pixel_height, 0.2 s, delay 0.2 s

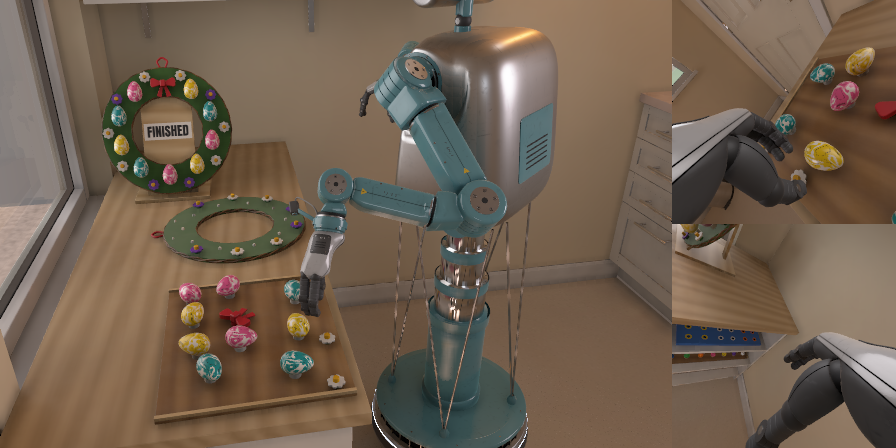R 125 517 1809, 0 100 0, -77 0 64, 96, tips 15 -12 123, 21 106 124, 4 106 125. L -45 634 942, 0 100 1, 22 -1 97, 38, tips 15 -20 124, 24 -73 125, 6 -73 125. Base. Camera 719, 0 44 90, 100 1 0

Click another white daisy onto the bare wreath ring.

R376115202 L325312075499488499499t500500500i500500500m500500500
